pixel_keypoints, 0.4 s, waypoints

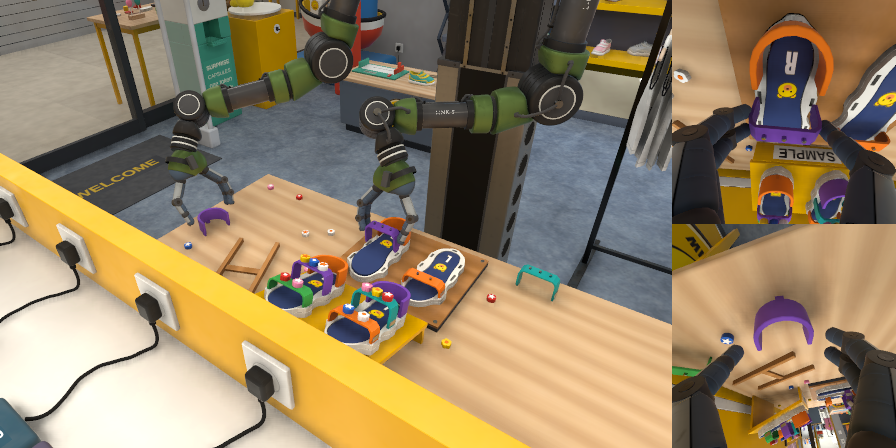R -304 -37 1175, 38 88 28, 72 -47 50, 90, tips 0 -54 145, 12 53 146, -12 53 146. L 100 13 1048, -18 93 33, 80 33 -51, 71, tips 0 45 146, 12 -43 147, -12 -43 147. Base. Camera 691, -3 -82 -57

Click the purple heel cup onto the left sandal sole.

R350407500355491501391462499t500500500i500500500m500501500 L558427500561517504531499497t500490500i500508500m500508500 B500500500
